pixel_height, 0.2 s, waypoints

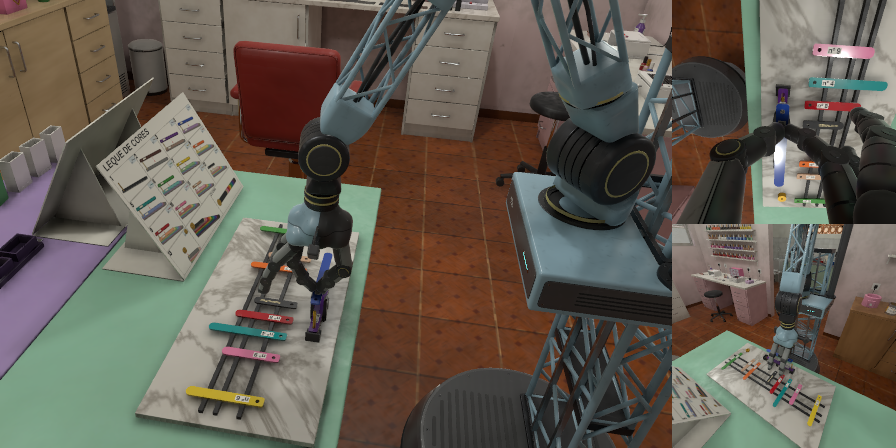R -2 658 780, -1 100 0, -99 -1 15, 0, tips 0 -10 176, 30 94 176, 0 8 178, -30 95 176. Camera 778, 3 56 83, 100 -5 0

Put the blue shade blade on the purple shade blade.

R316283116t500518490i500500500m500471483r500500500
